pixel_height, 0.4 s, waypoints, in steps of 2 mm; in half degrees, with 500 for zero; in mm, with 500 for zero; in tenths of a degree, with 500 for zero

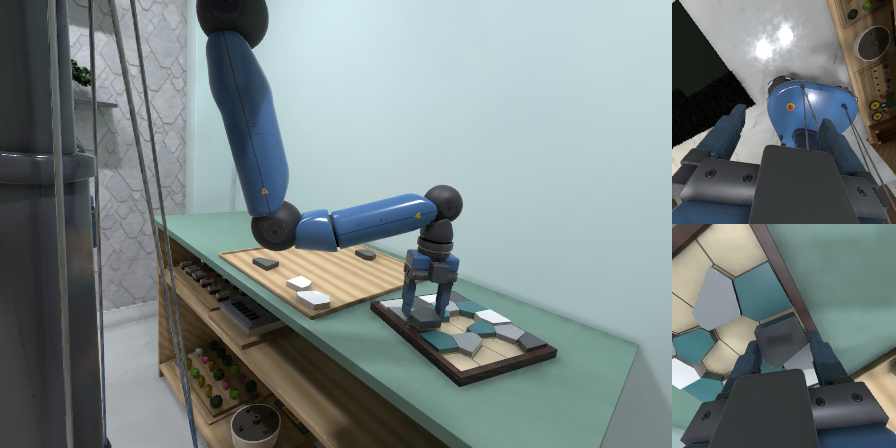R 217 316 660, 0 100 0, -99 0 -13, 62. L -645 315 846, 0 100 0, 100 0 6, 94. Base. Camera 1133, 2 23 97, 99 -11 0

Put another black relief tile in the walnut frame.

R422312405500500500491 L070241409 B500500500
